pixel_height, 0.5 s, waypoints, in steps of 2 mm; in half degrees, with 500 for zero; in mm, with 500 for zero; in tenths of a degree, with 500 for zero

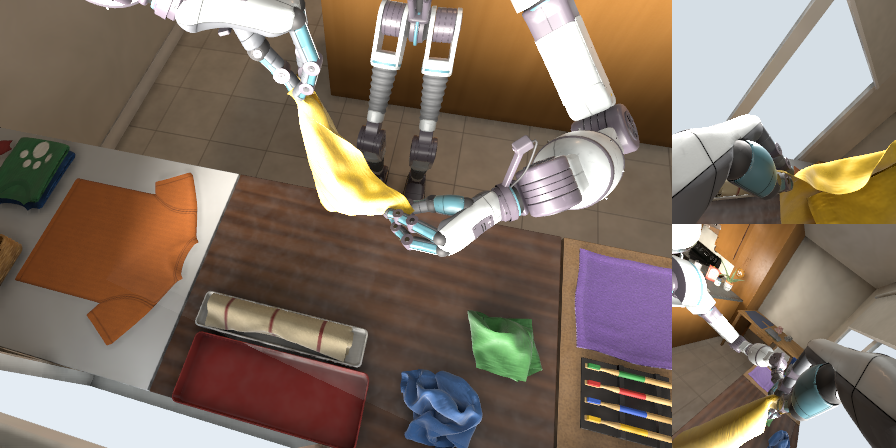R -82 425 435, 25 96 -9, 96 -25 -7, 0, tips 20 53 153, 31 66 156, 6 61 155. L 64 664 346, -87 32 38, 40 0 92, 0, tips 21 -48 154, 31 -62 155, 6 -57 153. Base. Camera 1812, -6 89 45, 100 7 0

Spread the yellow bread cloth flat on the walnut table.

R285098670497490495500t505529487i498477490m501489494 L413209577490493471500t504467486i498521491m501507496 B500500500
